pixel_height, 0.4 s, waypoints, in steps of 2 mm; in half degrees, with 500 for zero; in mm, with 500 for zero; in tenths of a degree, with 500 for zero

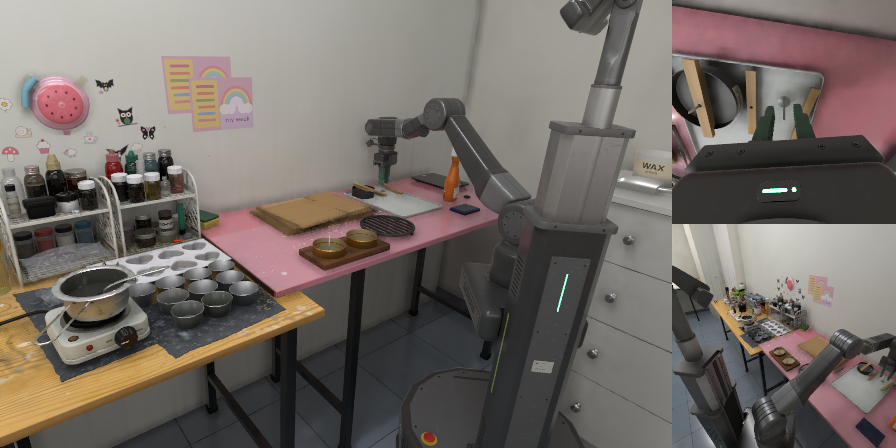R 221 464 1732, 1 100 0, 62 0 78, 27. Base. Camera 1292, 2 36 93, 100 -5 0

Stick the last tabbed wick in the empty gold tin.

R383181413500499500489 B500500500
